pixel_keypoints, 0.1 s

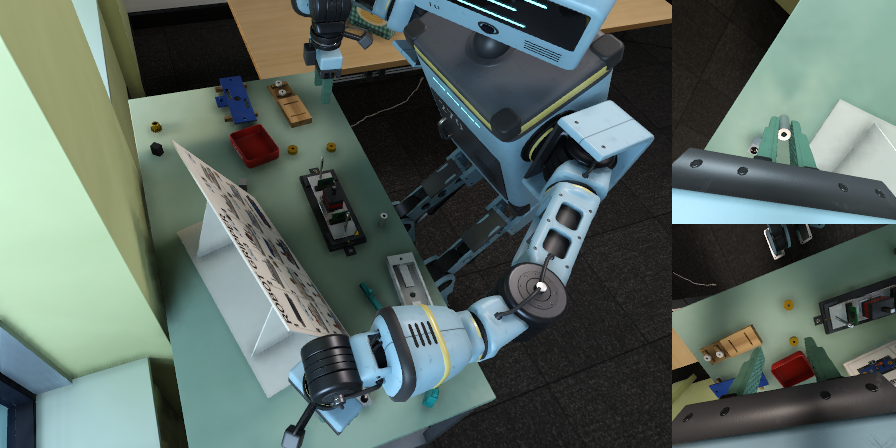R -32 -312 1070, -9 58 81, 24 80 -55, 55. L -27 310 771, -10 58 81, -70 -61 36, 15. Base. Camera 874, 9 -58 -81

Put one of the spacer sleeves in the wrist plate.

L490737475478761477489779480 B500500500
